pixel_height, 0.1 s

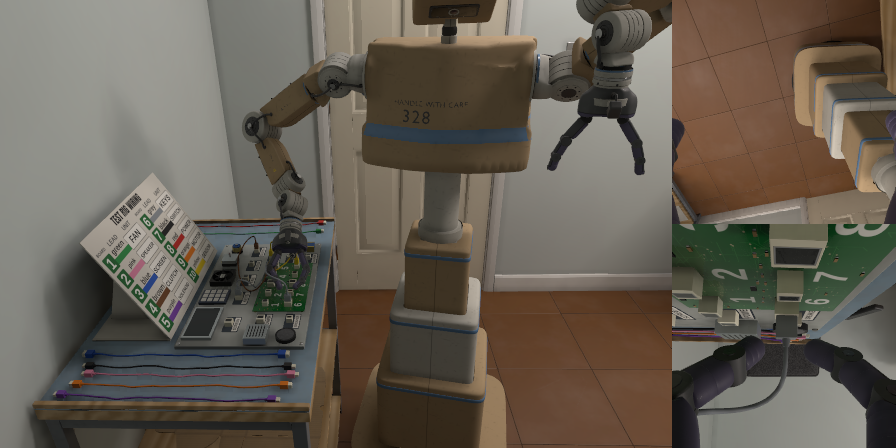R -155 712 1101, -3 56 -83, 100 -1 -5, 25, tips 0 -21 146, 0 21 147. L 467 356 912, 0 100 0, -96 0 27, 126, tips 0 75 146, 0 -74 147. Base. Camera 772, -2 45 89, 100 5 0

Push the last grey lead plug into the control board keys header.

R285265102499495500499t500499500i500500500 L595164416 B500500500
